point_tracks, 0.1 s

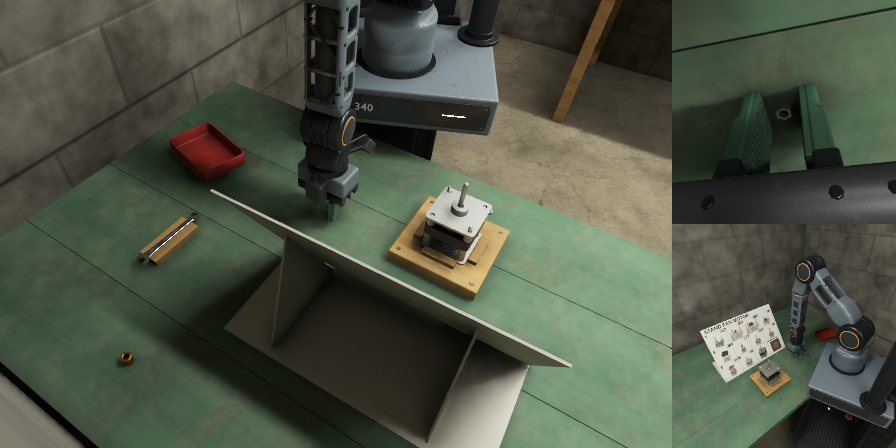R -15 -31 906, -2 67 74, 84 41 -36, 24. Base. Camera 1465, 1 -67 -74
0: (327.1, 157.1, 0.817)
1: (317.3, 201.8, 0.914)
2: (336.8, 211.3, 0.898)
base: (0.000, 0.000, 0.000)

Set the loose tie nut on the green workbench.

0: (327.2, 156.7, 0.816)
1: (317.3, 201.5, 0.913)
2: (336.8, 211.0, 0.897)
